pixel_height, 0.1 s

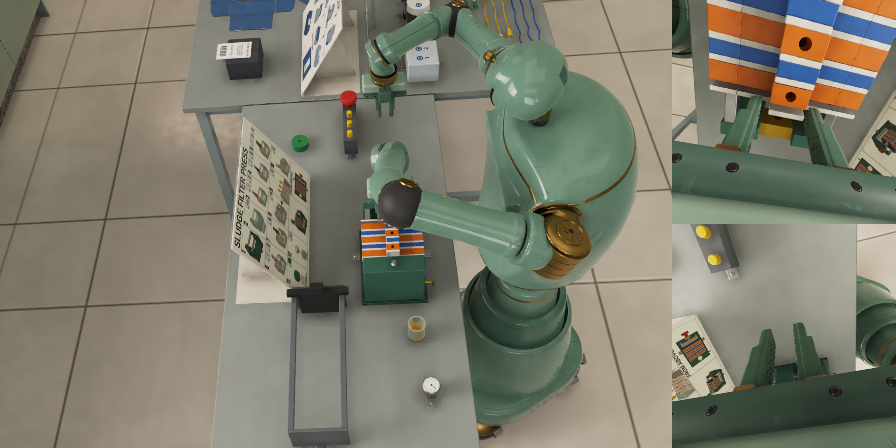R 33 1345 1315, 1 100 1, 100 -1 2, 20. L 34 1417 1030, 0 100 0, -100 0 0, 46. Base. Camera 1584, -6 81 58, 100 7 0

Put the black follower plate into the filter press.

R384111239 L389210178500500500500 B500500500
